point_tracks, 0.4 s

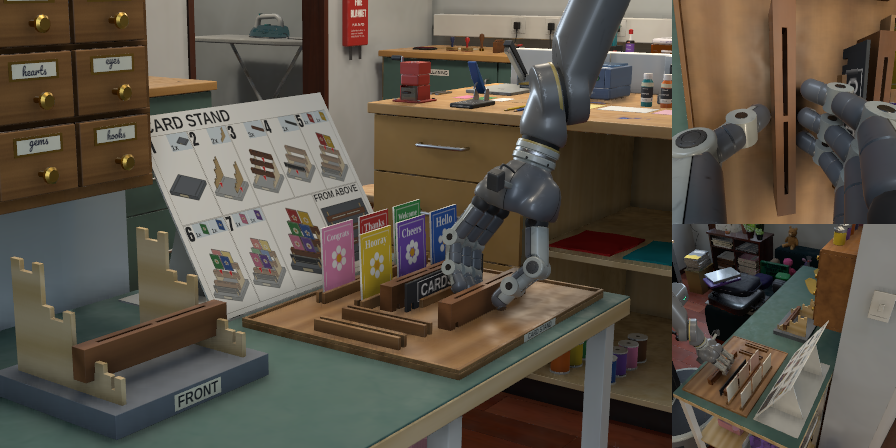R 204 85 1468, -34 94 5, -75 -31 58, 27, tips 0 -26 176, 30 24 178, 0 24 178, -30 24 178. Base. Camera 448, 0 -98 -22
0: (516.8, 202.5, 1.462)
1: (500.3, 291.5, 1.454)
2: (471.2, 279.7, 1.482)
3: (0.000, -0.026, 0.176)
4: (0.030, 0.024, 0.178)
5: (0.000, 0.024, 0.178)
6: (-0.030, 0.024, 0.178)
base: (0.000, 0.000, 0.000)

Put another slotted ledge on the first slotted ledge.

0: (516.9, 202.3, 1.461)
1: (496.4, 289.6, 1.457)
2: (475.3, 281.0, 1.477)
3: (0.000, -0.022, 0.176)
4: (0.030, 0.014, 0.178)
5: (0.000, 0.019, 0.178)
6: (-0.030, 0.019, 0.178)
